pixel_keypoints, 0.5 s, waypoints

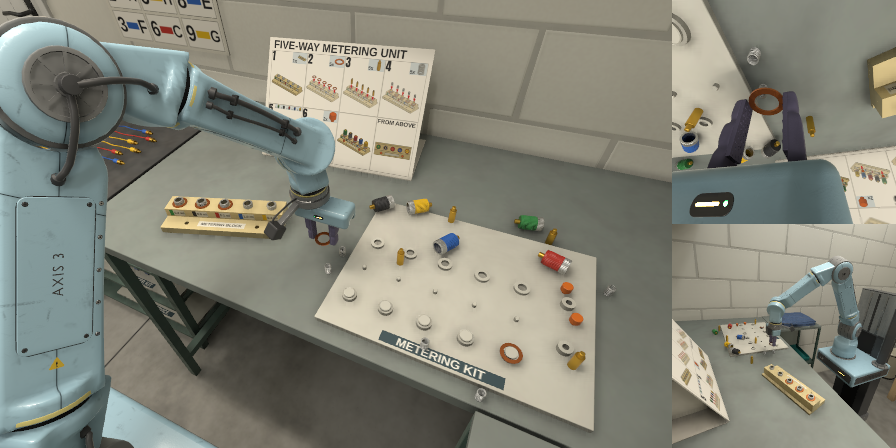R -39 16 721, 6 70 71, -91 -26 33, 33. Base. Camera 599, -5 -71 -70

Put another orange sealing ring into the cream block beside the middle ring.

R402390626425465615406457610 B500500500
